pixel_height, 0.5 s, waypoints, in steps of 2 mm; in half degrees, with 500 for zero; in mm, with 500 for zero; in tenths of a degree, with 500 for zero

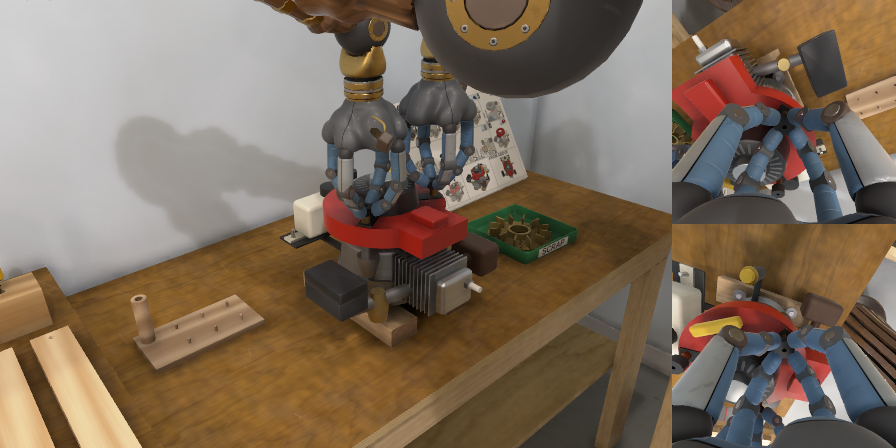R 162 391 952, 0 100 0, 21 0 -98, 19, tips 0 -19 177, 20 0 177, 0 20 177, -19 1 176. L 34 392 850, 1 100 1, -54 1 -84, 19, tips 0 20 177, 19 -1 177, -3 -19 177, -20 2 178. Base. Camera 1373, -2 45 89, 100 4 0

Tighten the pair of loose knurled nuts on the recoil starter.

R433176492500602500486t500521487i467500476m500467476r531499477 L365203491500603501485t500477485i467502476m505532477r534497476 B500500500
